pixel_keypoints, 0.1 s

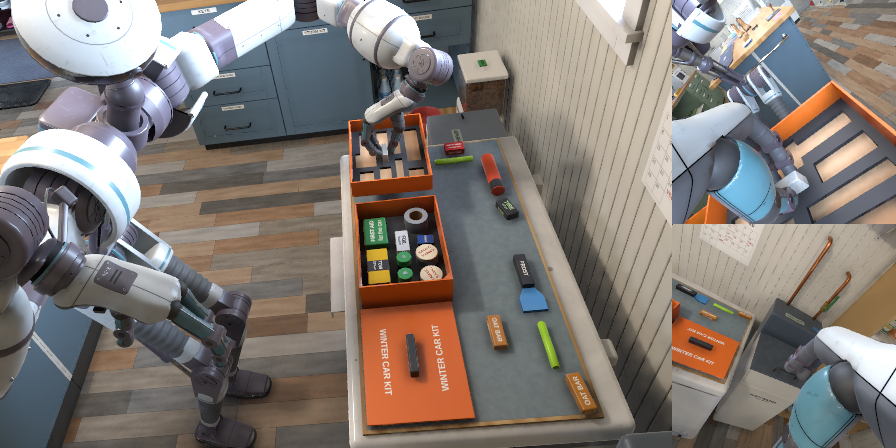R -219 157 748, 13 72 69, 97 4 -23, 119, tips 21 -14 152, 30 130 154, 6 130 155. L 126 -198 1472, 9 80 60, 100 -7 -5, 8, tips 22 -43 153, 34 -71 154, 9 -71 154. Base. Camera 1018, -13 -71 -69

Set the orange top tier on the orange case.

R303587500t500500500i500500500 L544308478550372479542373478t503476491i497512495m499511495 B500500500
